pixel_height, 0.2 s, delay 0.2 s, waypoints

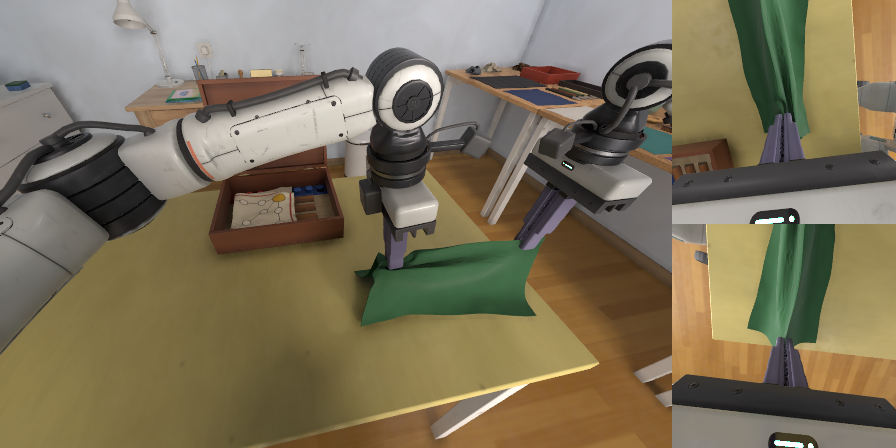R 339 322 315, 0 100 2, -17 -2 99, 3. L 96 322 273, 13 99 4, 17 2 -99, 3. Base. Head 0 42. Camera 432, 0 67 74, 100 0 0

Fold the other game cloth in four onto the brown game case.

R525219150499501501499 L388241151505494501497 B500500500 E500498
